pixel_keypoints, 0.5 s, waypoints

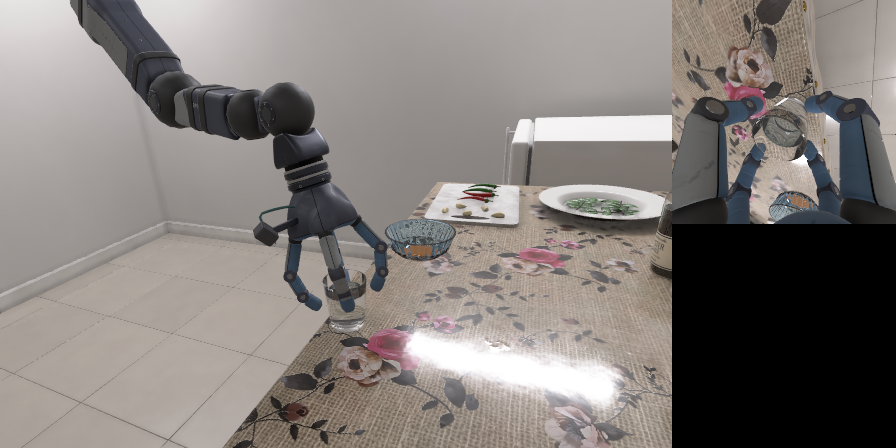R 12 92 556, 30 94 14, -3 -14 99, 69, tips 0 -43 147, 43 0 147, 0 43 147, -43 0 147. Camera 334, -7 -93 -35

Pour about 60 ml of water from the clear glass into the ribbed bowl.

R482489510510625518507598502t500505499i495500499m500495499r506500499
